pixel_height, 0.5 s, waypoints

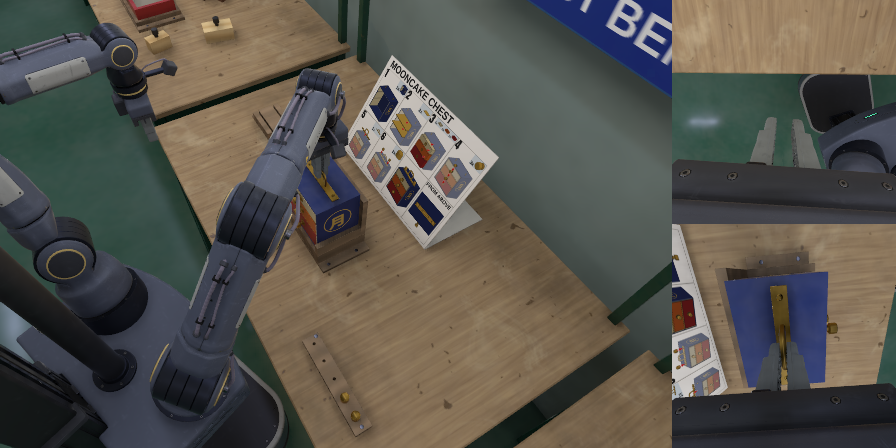R -30 787 693, -1 100 1, -86 0 -50, 6. L -420 763 786, 0 100 0, 43 0 -90, 16. Base. Camera 1023, 0 82 57, 100 0 0

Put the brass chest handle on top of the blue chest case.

R320171230499500500518 L150131260 B500500500
